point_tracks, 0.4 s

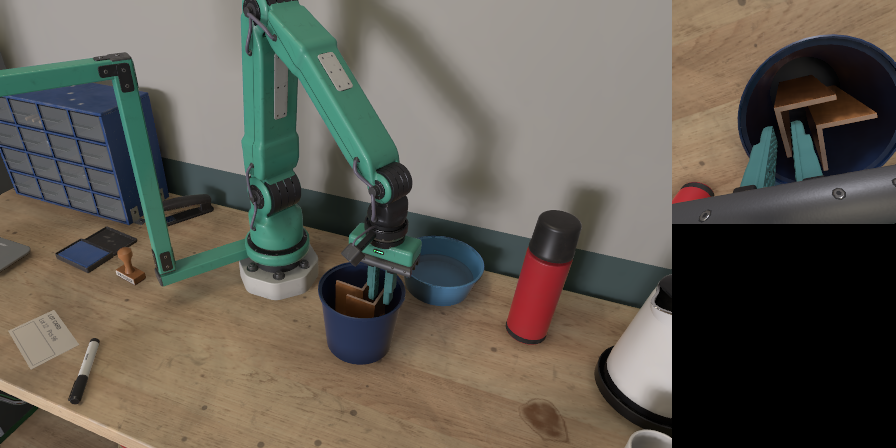R 78 122 865, -1 83 55, -88 -26 38, 17. Camera 712, 1 -83 -55
0: (384.3, 236.3, 0.799)
1: (389.5, 295.8, 0.858)
2: (370.3, 289.1, 0.872)

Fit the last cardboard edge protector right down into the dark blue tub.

0: (375.4, 195.0, 0.777)
1: (399.3, 263.5, 0.810)
2: (370.2, 260.4, 0.837)
